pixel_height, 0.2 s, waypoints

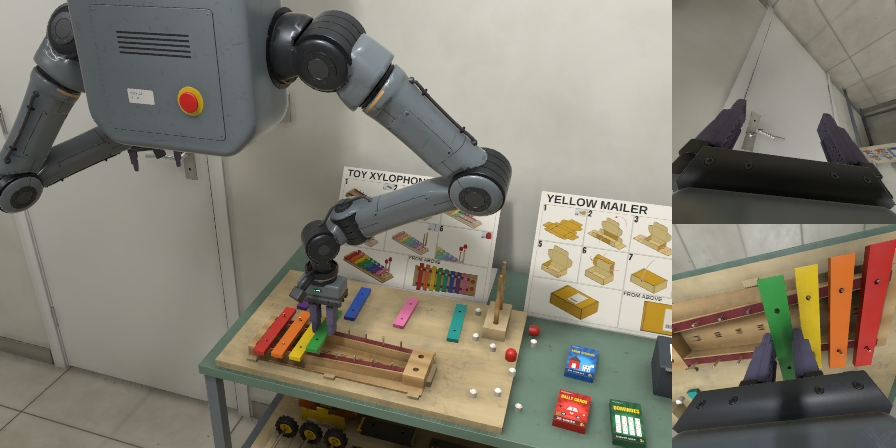R -47 850 1171, 1 100 0, -93 1 36, 25. L -476 631 1595, -12 88 46, -97 0 -24, 94. Base. Camera 944, -1 46 89, 100 3 0

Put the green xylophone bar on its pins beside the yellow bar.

R324326093500500500477 L156161313 B500500500
